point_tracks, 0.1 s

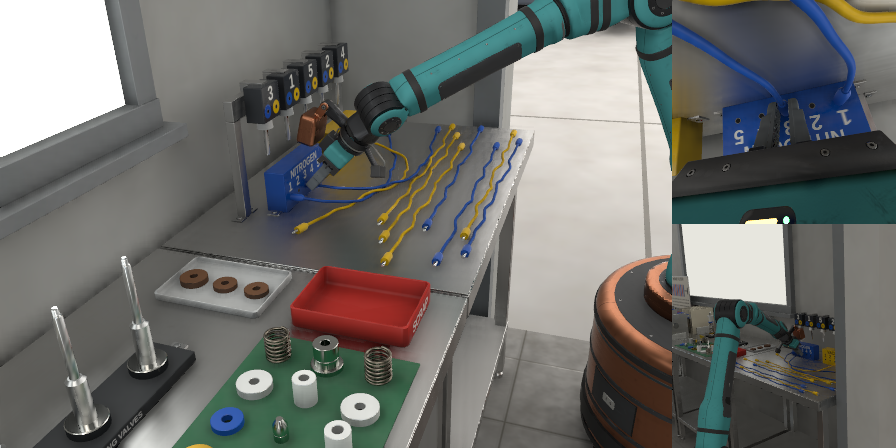R -44 -90 1368, -59 59 56, -37 42 -83, 13. Camera 1349, -6 -90 -44
0: (347.8, 143.5, 1.301)
1: (317.1, 177.8, 1.382)
2: (311.0, 183.5, 1.354)

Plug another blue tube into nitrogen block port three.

0: (348.1, 143.1, 1.299)
1: (318.4, 176.6, 1.385)
2: (310.3, 184.1, 1.348)
